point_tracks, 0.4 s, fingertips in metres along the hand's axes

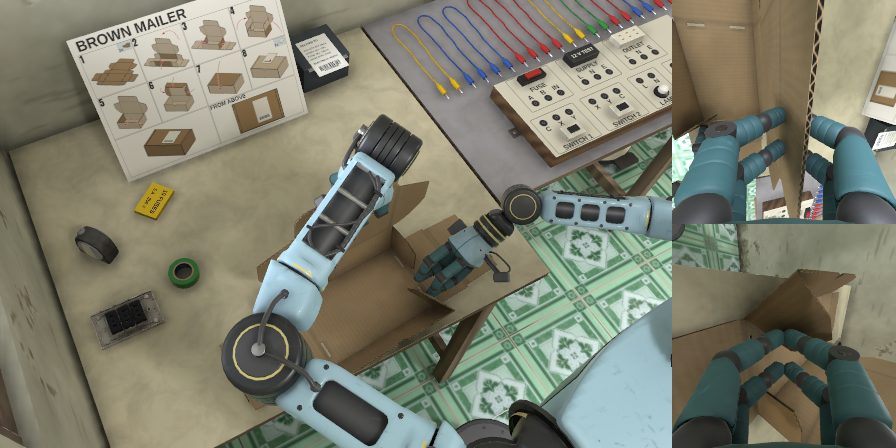R 170 110 1163, -71 66 25, -46 -16 -87, 0, tips 18 -7 131, 19 7 130, -19 7 130, -19 -7 130. L 29 -34 1016, -18 29 94, -51 -85 17, 0, tips 18 9 127, 19 -4 127, -19 -5 127, -19 8 128. Base. Camera 1098, 3 -51 -86
0: (476.4, 240.3, 1.133)
1: (428.6, 282.8, 1.172)
2: (425.0, 281.9, 1.154)
3 thumb: (0.018, -0.007, 0.131)
4 index: (0.019, 0.007, 0.130)
5 middle: (-0.019, 0.007, 0.130)
6 ring: (-0.019, -0.007, 0.130)
10: (369.7, 175.4, 0.903)
11: (349.7, 197.0, 1.017)
12: (356.0, 207.4, 1.014)
13 thumb: (0.018, 0.009, 0.127)
14 index: (0.019, -0.004, 0.127)
15 middle: (-0.019, -0.005, 0.127)
16 ring: (-0.019, 0.008, 0.128)
base: (0.000, 0.000, 0.000)

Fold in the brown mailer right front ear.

0: (505.4, 202.9, 1.167)
1: (458.1, 245.5, 1.206)
2: (455.0, 244.1, 1.189)
3 thumb: (0.018, -0.005, 0.129)
4 index: (0.019, 0.003, 0.130)
5 middle: (-0.019, 0.004, 0.129)
6 ring: (-0.019, -0.003, 0.129)
10: (364.5, 171.0, 0.912)
11: (346.2, 194.6, 1.026)
12: (352.5, 204.8, 1.023)
13 thumb: (0.018, -0.006, 0.120)
14 index: (0.019, 0.019, 0.111)
15 middle: (-0.019, 0.019, 0.112)
16 ring: (-0.019, -0.020, 0.109)
